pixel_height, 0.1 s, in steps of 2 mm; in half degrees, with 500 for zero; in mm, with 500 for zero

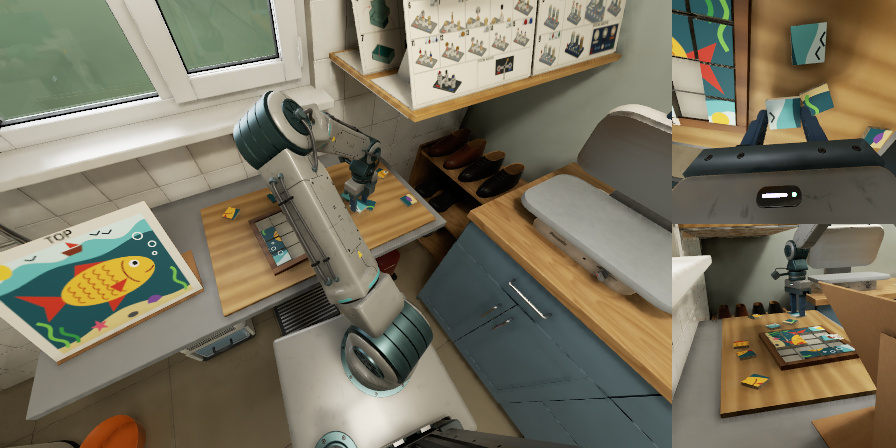R 81 627 574, 0 100 0, 70 0 72, 47. Camera 1537, 0 79 61, 100 0 0

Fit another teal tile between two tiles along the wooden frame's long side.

R347211454500449500490
